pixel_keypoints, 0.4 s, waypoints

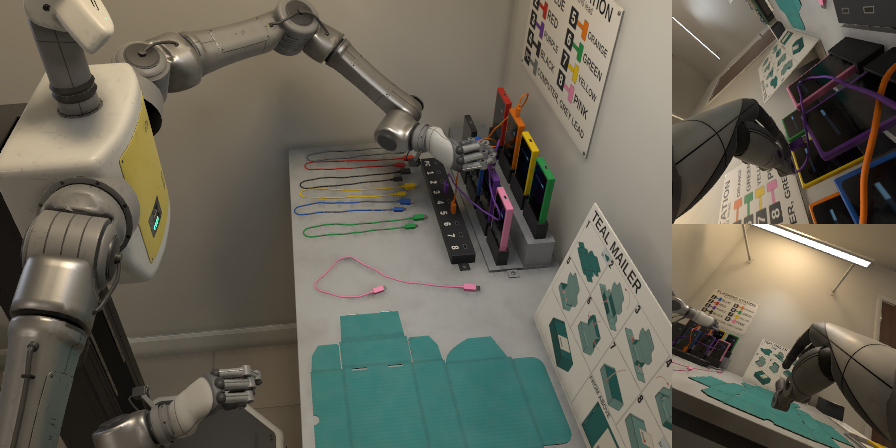R -137 281 1113, 83 7 55, 44 -70 -57, 9, tips 17 33 122, 18 68 124, 7 47 81, -11 44 71. L 346 -157 1410, 99 -12 0, -7 -60 80, 0, tips 19 -44 123, 20 -57 124, 7 -49 67, -11 -47 59. Base. Camera 1025, -4 -76 -65

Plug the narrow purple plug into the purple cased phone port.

R354750500416750501424734498t500500500i500500500m500500500r500500500 L601402501654389501657396501t502481491i504517490m500500500r500500500 B500500500
